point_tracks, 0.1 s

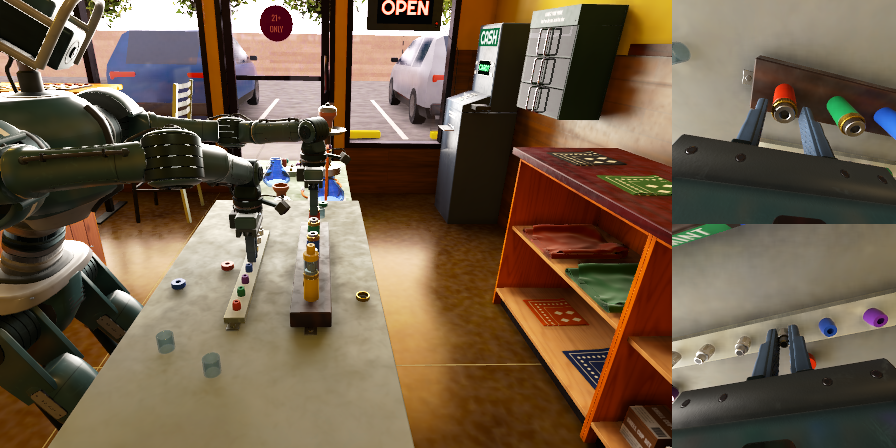R -205 76 1018, -1 92 40, 3 40 -92, 13. L -60 -45 1130, -2 92 40, 3 40 -92, 40. Base. Camera 506, 2 -92 -40
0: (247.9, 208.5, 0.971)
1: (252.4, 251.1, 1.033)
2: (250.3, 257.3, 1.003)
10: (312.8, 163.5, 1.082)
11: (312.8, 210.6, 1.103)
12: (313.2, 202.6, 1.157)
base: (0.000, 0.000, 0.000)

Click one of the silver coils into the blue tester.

0: (247.6, 204.1, 0.966)
1: (252.0, 248.3, 1.023)
2: (250.2, 252.0, 1.005)
10: (312.8, 159.7, 1.078)
11: (312.8, 207.1, 1.099)
12: (313.2, 199.2, 1.153)
